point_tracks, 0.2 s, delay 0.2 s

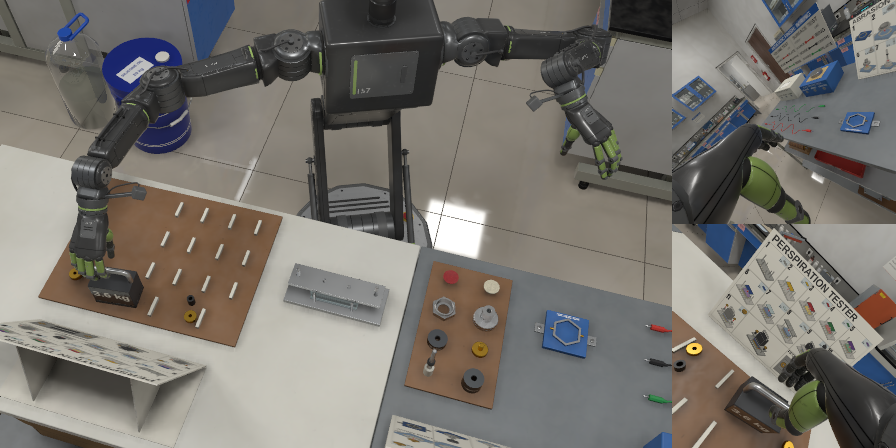R -512 89 1560, -2 56 83, -13 82 -55, 35, tips 15 22 124, 21 71 125, 4 73 126, -12 73 122, -27 75 109. L 571 -142 1601, 14 71 69, -60 -50 63, 96, tips 15 12 123, 21 -106 124, 4 -106 125, -13 -107 122, -28 -104 102. Base. Camera 1510, 2 -56 -83
0: (91.5, 233.7, 1.461)
1: (110.0, 252.4, 1.576)
2: (102.3, 273.5, 1.545)
3: (0.015, 0.022, 0.124)
4: (0.021, 0.071, 0.125)
5: (0.004, 0.073, 0.126)
6: (-0.012, 0.073, 0.122)
7: (-0.027, 0.075, 0.109)
10: (589.3, 118.8, 1.518)
11: (563.3, 150.4, 1.638)
12: (604.9, 172.6, 1.565)
13: (0.015, 0.012, 0.123)
14: (0.021, -0.106, 0.124)
15: (0.004, -0.106, 0.125)
16: (-0.013, -0.107, 0.122)
17: (-0.028, -0.104, 0.102)
base: (0.000, 0.000, 0.000)

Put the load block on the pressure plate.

0: (94.7, 240.4, 1.483)
1: (113.2, 258.7, 1.598)
2: (105.0, 279.4, 1.567)
3: (0.014, 0.022, 0.124)
4: (0.021, 0.072, 0.125)
5: (0.004, 0.073, 0.125)
10: (589.3, 118.8, 1.518)
11: (563.2, 150.4, 1.638)
12: (604.8, 172.6, 1.565)
